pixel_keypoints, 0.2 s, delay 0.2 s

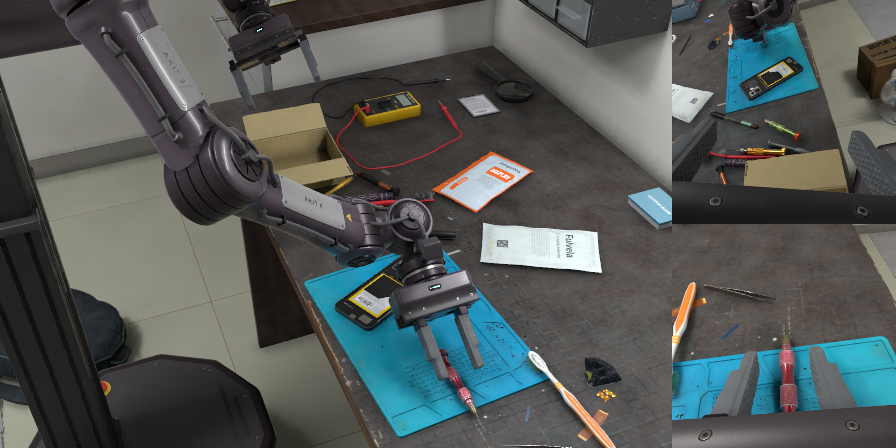R 165 190 1080, 32 89 -31, -94 25 -25, 42. L -91 -231 1362, 35 87 -33, -92 39 5, 110. Camera 863, -4 -79 -61

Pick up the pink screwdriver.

R592597497641712497605729499 L423212500411319500481273500
